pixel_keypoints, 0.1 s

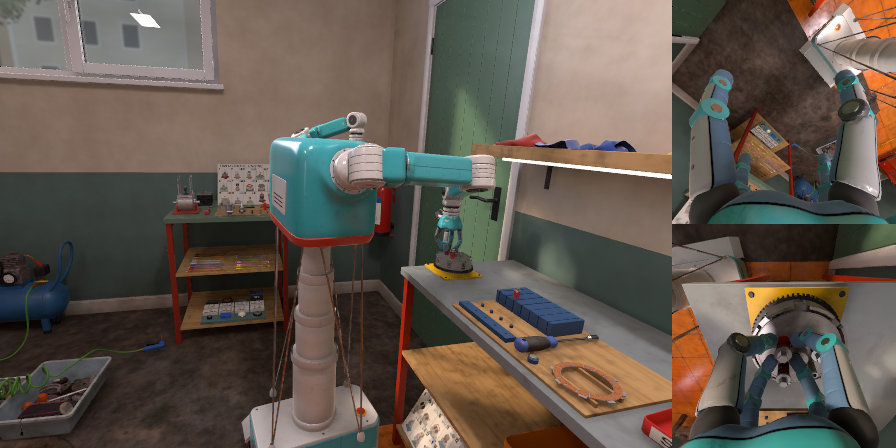R 411 90 1320, -3 97 24, 85 15 -51, 23, tips 0 -19 123, 19 0 123, 0 18 123, -19 0 123. L 84 -239 1591, -3 97 24, 36 23 -90, 126, tips 0 73 123, 73 0 123, 0 -73 123, -73 0 123. Base. Camera 482, 3 -97 -24

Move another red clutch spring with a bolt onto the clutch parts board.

R613488500605534498614536502t500505501i496500501m500497501r506500500 L519378500 B500500500
